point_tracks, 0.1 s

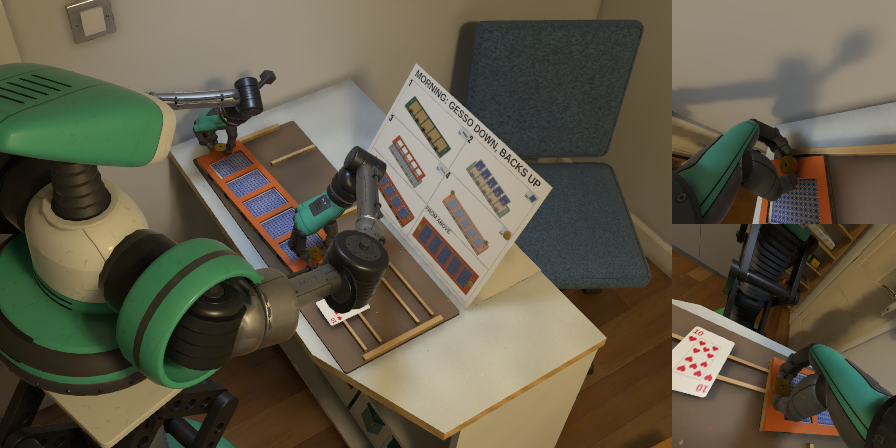R -41 57 1662, -1 68 74, -95 23 -22, 20, tips 15 29 125, 23 63 126, 6 64 125, -10 43 56, -22 42 51. L -261 -177 1865, 0 66 75, 87 37 -32, 27, tips 15 -24 124, 24 -67 125, 6 -66 125, -11 -43 56, -22 -42 51. Base. Camera 2099, 1 -67 -74
0: (313.8, 210.3, 1.573)
1: (324.0, 249.1, 1.666)
2: (304.9, 253.9, 1.657)
3: (0.015, 0.029, 0.125)
4: (0.023, 0.063, 0.126)
5: (0.006, 0.064, 0.125)
6: (-0.010, 0.043, 0.056)
7: (-0.022, 0.042, 0.051)
10: (213.3, 103.5, 1.775)
11: (227.6, 148.0, 1.857)
12: (210.3, 140.9, 1.872)
13: (0.015, -0.024, 0.124)
14: (0.024, -0.067, 0.125)
15: (0.006, -0.066, 0.125)
16: (-0.011, -0.043, 0.056)
17: (-0.022, -0.042, 0.051)
base: (0.000, 0.000, 0.000)

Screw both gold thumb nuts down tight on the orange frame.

0: (314.0, 210.6, 1.573)
1: (320.6, 250.3, 1.665)
2: (308.8, 253.3, 1.659)
3: (0.016, 0.041, 0.122)
4: (0.022, 0.055, 0.123)
5: (0.006, 0.057, 0.123)
6: (-0.010, 0.044, 0.056)
10: (213.6, 103.8, 1.775)
11: (224.2, 151.9, 1.849)
12: (214.5, 138.6, 1.879)
13: (0.015, -0.023, 0.124)
14: (0.024, -0.069, 0.125)
15: (0.006, -0.068, 0.125)
17: (-0.022, -0.042, 0.050)
